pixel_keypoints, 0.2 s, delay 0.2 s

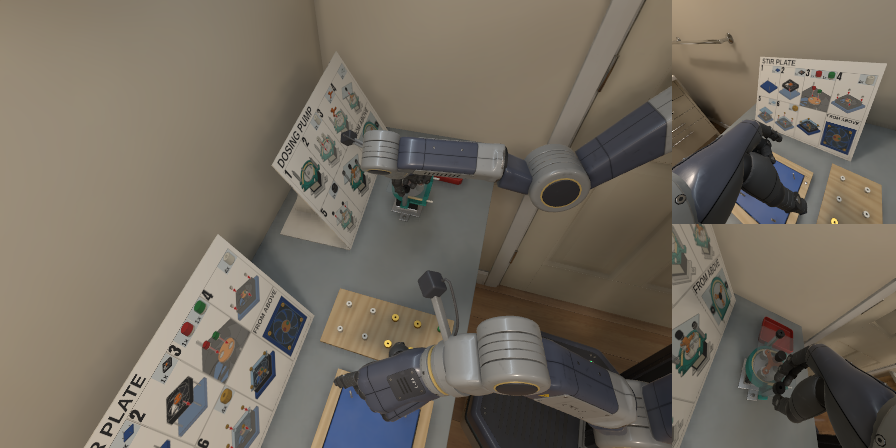R 160 -85 915, 9 58 81, 65 -65 39, 17, tips 14 30 124, 25 61 125, 7 64 126, -10 42 56, -22 42 51. L 52 214 605, -14 18 97, 88 -42 21, 63, tips 15 6 125, 15 -100 125, 6 -43 74, -10 -40 66, -21 -39 59. Base. Camera 1635, -9 -59 -81

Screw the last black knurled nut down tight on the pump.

R572377481557456470580418495t501470500i498533500m500529499r500498507l500498504 L554731500558686502506730499t500506498i500495498m500500500r500500500l500500500 B500500500
